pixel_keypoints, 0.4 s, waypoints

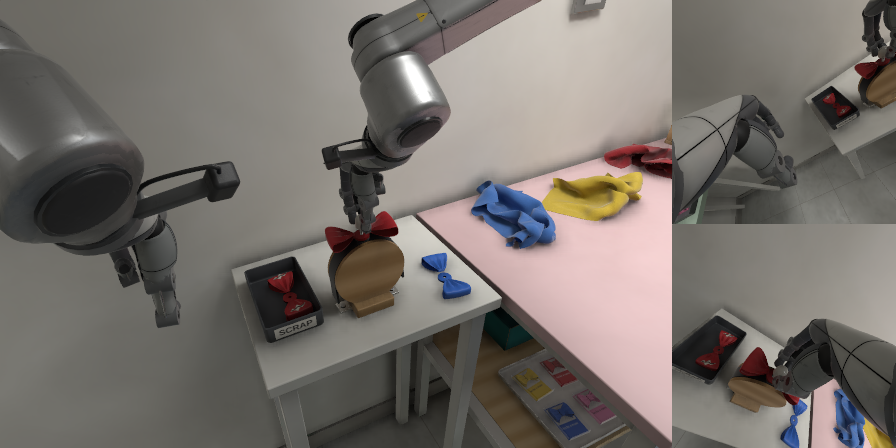R 40 -8 629, 8 83 56, -32 -51 80, 13, tips 16 35 134, 25 64 136, 7 65 136, -11 46 62. L -169 74 421, 7 82 56, 41 49 -77, 19, tips 16 -26 122, 17 -75 123, 7 -47 80, -11 -43 71. Base. Camera 520, -7 -83 -56

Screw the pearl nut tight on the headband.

R521394510528505517523495500t500507498i499496499m500495498r500500501 L294456499338622504334590496t500500500i500500500m500500500r500500500 B500500500
